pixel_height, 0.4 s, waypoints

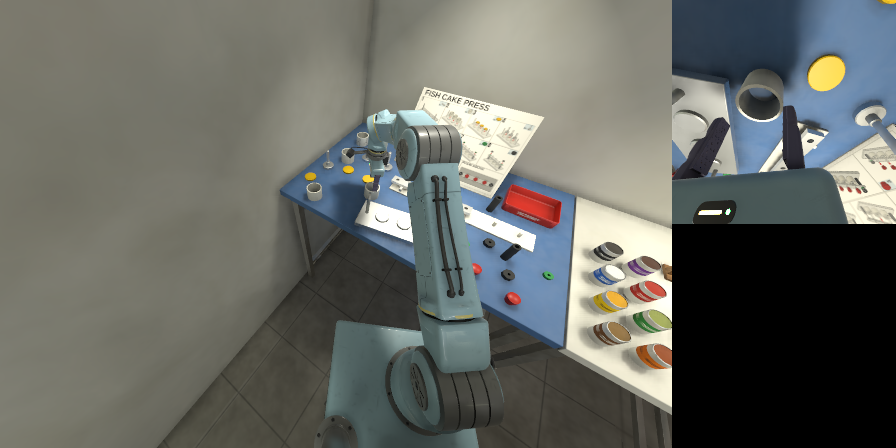R 140 562 671, 0 100 0, -1 0 100, 67. Camera 637, 0 79 61, 100 0 0

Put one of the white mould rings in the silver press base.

R371181042501501500500
